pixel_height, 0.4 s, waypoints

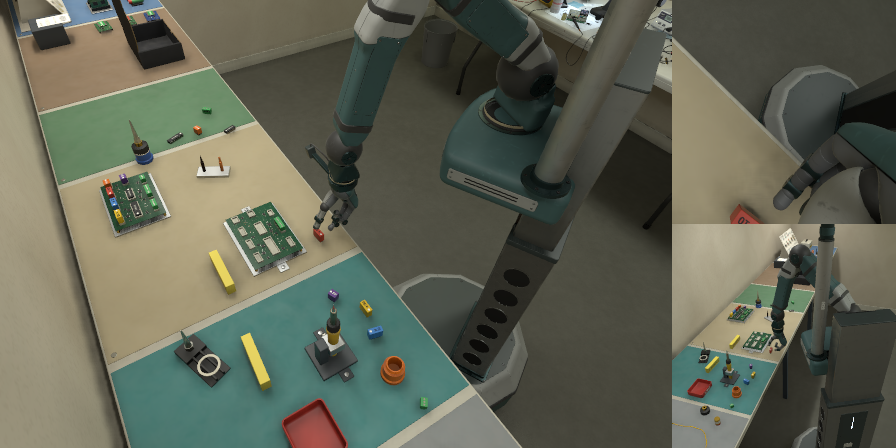R -15 803 707, -51 80 -32, 67 60 43, 21, tips 15 19 125, 15 67 125, 6 43 74. Base. Camera 849, 1 75 66, 100 -1 0

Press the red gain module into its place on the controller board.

R325220060500462508479t501516496i502490497m500501499 B500500500
